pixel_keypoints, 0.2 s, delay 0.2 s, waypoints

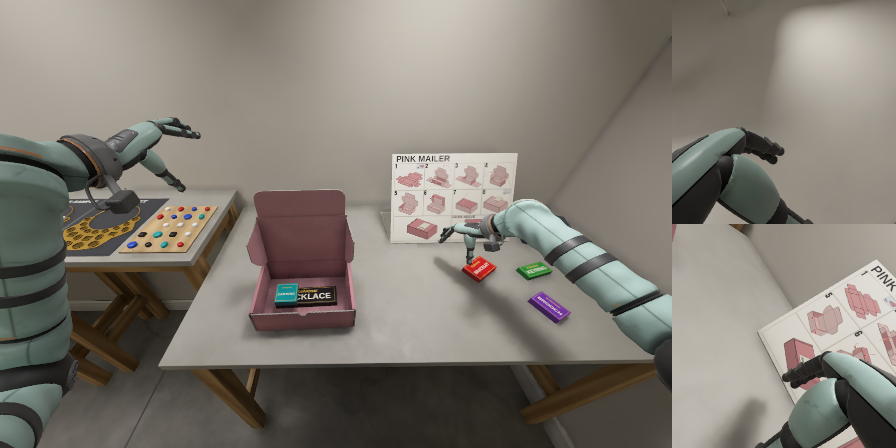R 341 74 642, -2 78 63, -45 -57 69, 81, tips 13 -10 103, 18 86 105, 3 89 106. L -267 -114 400, 17 12 98, -18 98 -9, 81, tips 13 10 103, 18 -89 104, 3 -89 105. Base. Camera 544, 0 -78 -62

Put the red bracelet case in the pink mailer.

R673482483670550487635518483t500500500i500501499m500500500 L273346501344444499357364501t500499500i501499500m500500500 B501499500
